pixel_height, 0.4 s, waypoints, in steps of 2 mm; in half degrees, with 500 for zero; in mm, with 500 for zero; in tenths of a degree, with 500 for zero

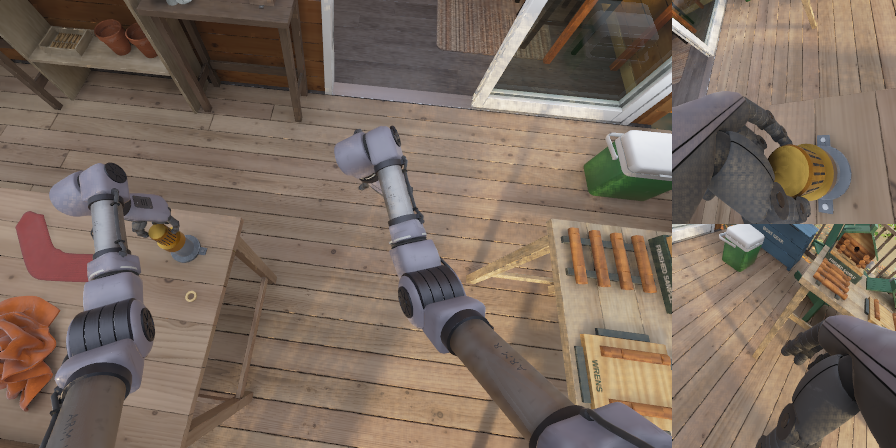R 131 744 390, -7 99 9, 99 8 -9, 96, tips 15 -12 123, 26 105 124, 5 106 125, -16 106 122, -40 102 103. L -471 759 276, -28 95 -13, -86 -31 -40, 33, tips 15 -13 124, 23 -78 126, 5 -45 63, -12 -42 56, -27 -39 51. Base. Camera 1717, 0 93 36, 100 0 0

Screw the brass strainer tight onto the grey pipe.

R382189487 L157230479501388500504t500503500i500496500m500501509r500503508l500501506 B500500500
